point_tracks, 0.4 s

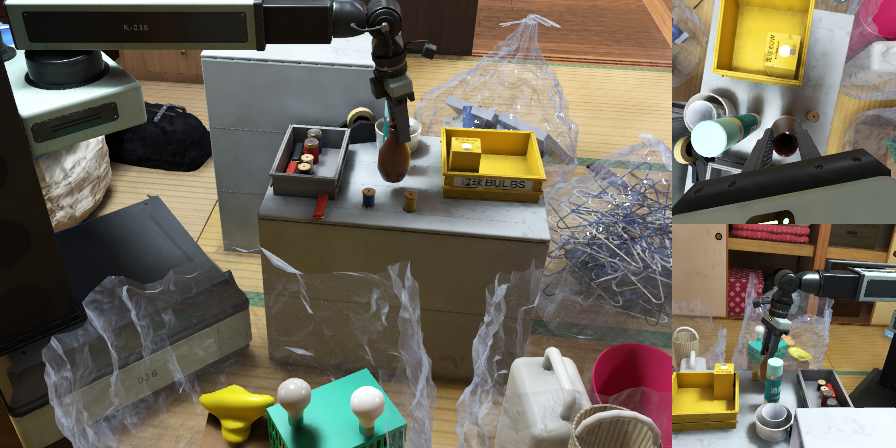R 138 -196 1499, 18 76 62, 27 57 -78, 34. Camera 1343, 0 -81 -59
0: (392.4, 80.9, 1.424)
1: (395.6, 125.0, 1.520)
2: (404.3, 137.0, 1.478)

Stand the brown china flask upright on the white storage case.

0: (390.7, 101.4, 1.451)
1: (394.6, 143.5, 1.546)
2: (402.9, 155.4, 1.505)
